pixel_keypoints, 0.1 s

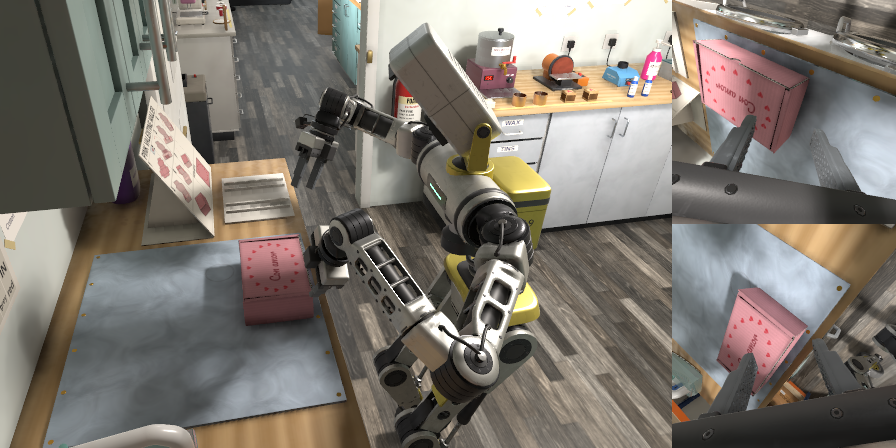R -80 -101 1347, -36 91 20, 48 0 88, 60. L -45 107 1101, -34 46 82, 15 88 -44, 58. Base. Camera 842, 1 -84 -55

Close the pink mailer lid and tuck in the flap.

R484370500 L515529466495595469489541470 B500500500
